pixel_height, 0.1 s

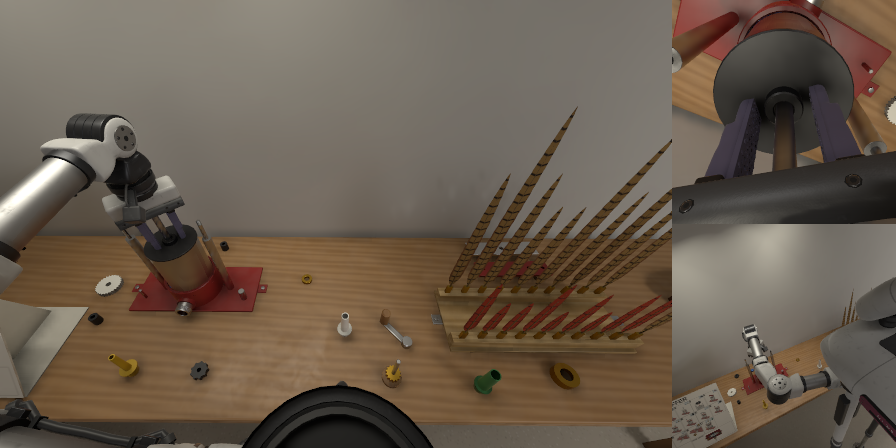R -350 422 385, 0 100 0, -77 0 -64, 39. Base. Camera 618, 0 70 71, 100 0 0

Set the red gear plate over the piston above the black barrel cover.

R165233212
